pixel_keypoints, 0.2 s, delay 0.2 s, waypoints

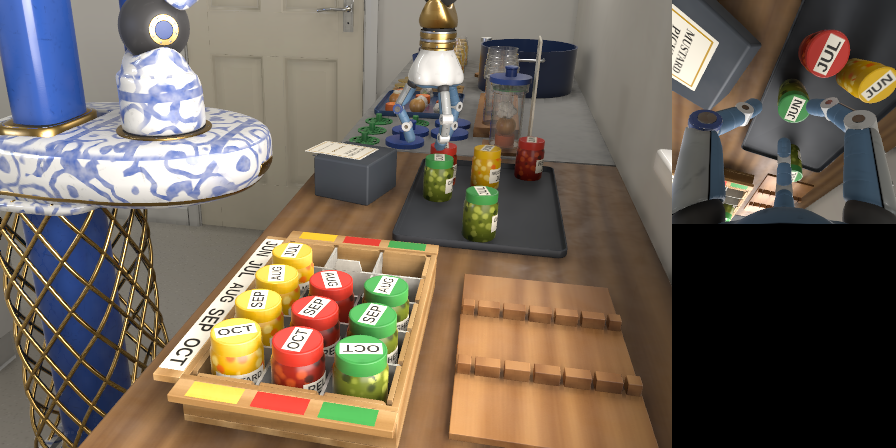R 166 -152 1153, 0 92 39, 95 12 -28, 58, tips 0 -37 147, 32 19 147, -32 19 146. Base. Camera 427, 0 -92 -39

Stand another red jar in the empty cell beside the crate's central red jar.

R612257562585353560631358561i500501500m500500500 B500499500
